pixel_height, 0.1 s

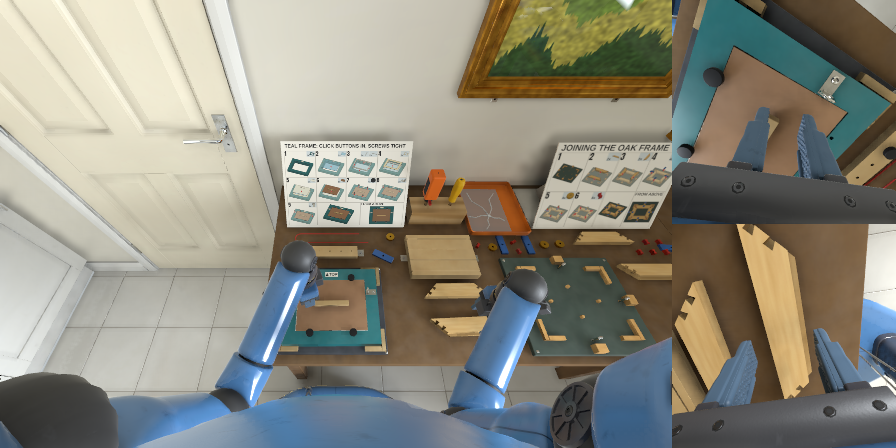R 400 800 242, 0 100 0, 3 0 -100, 60. L -80 780 299, 0 100 -1, -34 1 94, 31. Base. Head 0 55. Camera 856, 0 82 57, 100 0 0

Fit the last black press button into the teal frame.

R481318056 L306279073501500500500 B500500500 E499500
